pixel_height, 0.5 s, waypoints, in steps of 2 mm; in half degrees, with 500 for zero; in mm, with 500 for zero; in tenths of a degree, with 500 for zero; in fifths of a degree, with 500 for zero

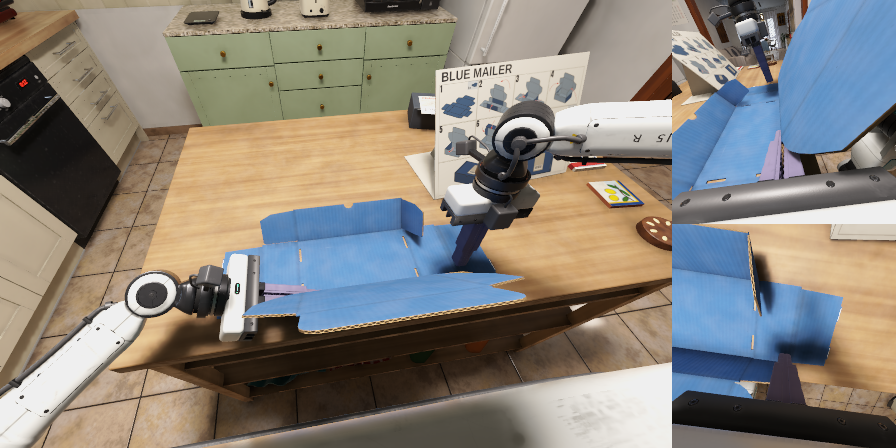R 245 448 271, 2 99 -13, 99 0 14, 0. L -27 466 195, 89 43 14, 15 1 -99, 2. Base. Head -9 52. Camera 1360, 0 78 62, 100 0 0

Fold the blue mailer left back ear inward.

R476283455489500498500 L320298445499500500498 B500500500 E500500
